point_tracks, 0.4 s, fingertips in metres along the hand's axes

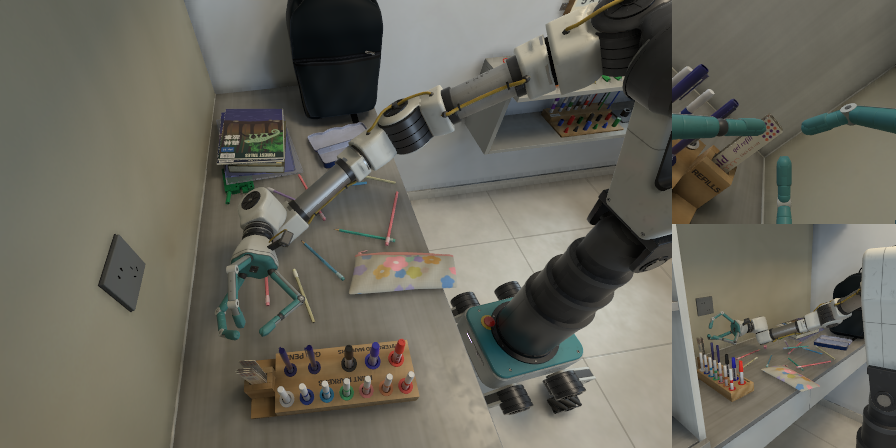R -141 189 526, 5 75 -66, -93 -20 -30, 39, tips 0 -26 167, 22 13 168, -22 13 167. Base. Camera 697, -3 -61 -79
0: (251.9, 278.8, 0.605)
1: (262.5, 347.3, 0.535)
2: (223.8, 343.8, 0.517)
3 thumb: (0.000, -0.026, 0.167)
4 index: (0.022, 0.013, 0.168)
5 middle: (-0.022, 0.013, 0.167)
base: (0.000, 0.000, 0.000)

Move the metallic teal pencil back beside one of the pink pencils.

0: (255.4, 242.6, 0.627)
1: (264.3, 308.9, 0.580)
2: (243.2, 302.4, 0.545)
3 thumb: (0.000, -0.021, 0.167)
4 index: (0.017, 0.010, 0.168)
5 middle: (-0.018, 0.010, 0.167)
